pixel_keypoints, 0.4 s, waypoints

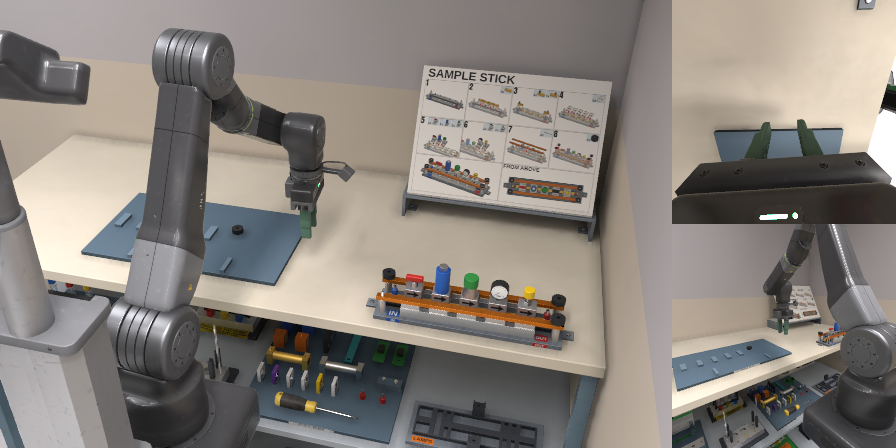R -58 6 1570, 2 84 54, -20 53 -82, 37. Base. Camera 933, -1 -84 -54

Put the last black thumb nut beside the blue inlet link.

R420422535422482533426502534 B500500500
